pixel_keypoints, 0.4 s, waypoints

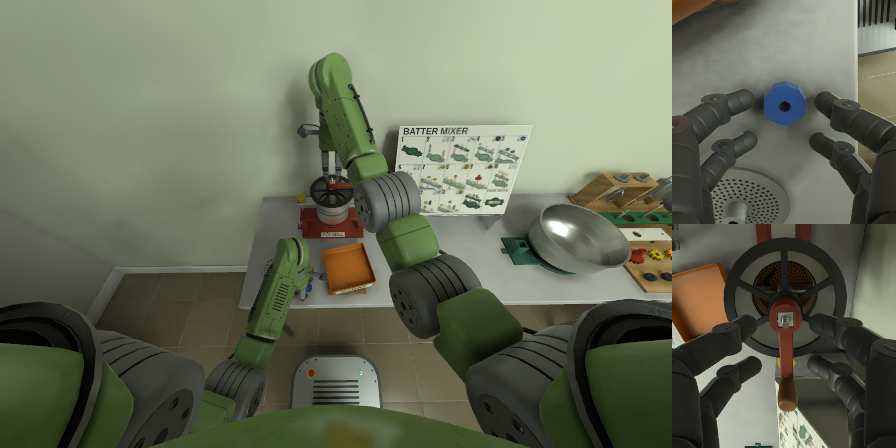R -12 -174 697, 0 57 82, -2 -82 57, 38, tips 18 -27 147, 18 27 147, -18 27 147, -18 -27 147. L -116 221 796, 0 58 81, -21 80 -57, 43, tips 18 30 146, 18 -30 147, -18 -29 146, -18 29 146. Base. Head 0 55. Camera 796, 0 -58 -82

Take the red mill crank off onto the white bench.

R494393587495449573495427577t500500500i500500500m500500500r500499500 L462571500464606496469577504t500500501i500500500m500500500r500500500 B500500500 E500500
